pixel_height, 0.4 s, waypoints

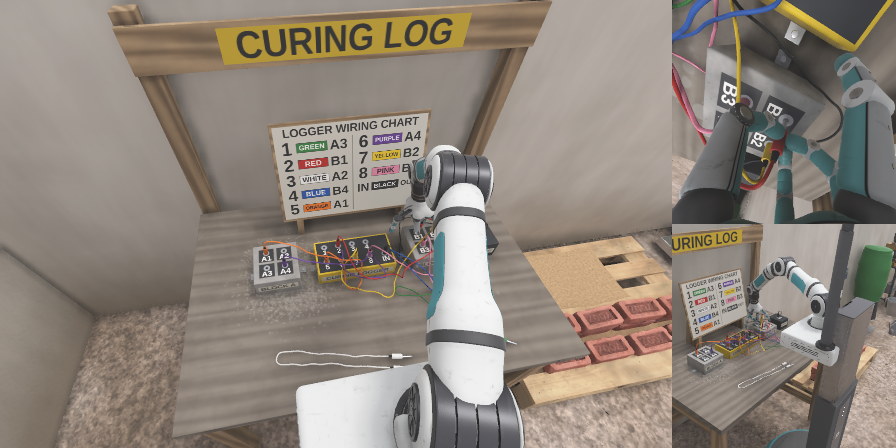R 292 874 722, 14 99 -4, 31 -1 95, 8, tips 0 -12 133, 89 -29 145, 6 8 130, -8 13 133, -88 -29 145. Base. Camera 976, 0 76 64, 100 0 0

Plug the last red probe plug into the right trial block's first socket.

R416226099501500502492t500507495i500500500m498498498r504493495l499500499 B500500500
